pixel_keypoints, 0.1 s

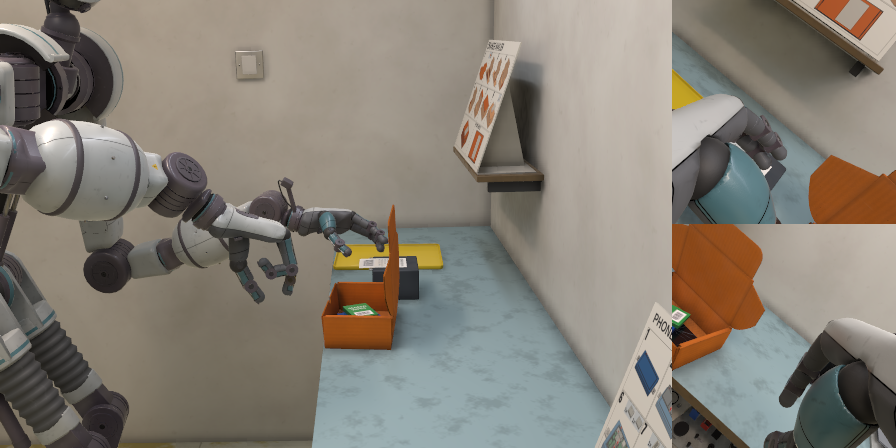R -111 113 1355, 20 95 26, 96 -24 14, 16, tips 22 33 153, 23 84 155, 9 54 93. L 64 50 1816, 60 56 -57, -76 18 -63, 90, tips 21 -3 153, 30 -113 155, 6 -113 154. Base. Camera 1388, -3 -97 -24

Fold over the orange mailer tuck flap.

R420498500423601499449590501t499489502i500513502m499498511 L496488500508538499544524501t500501500i500500500m500500500 B500500500
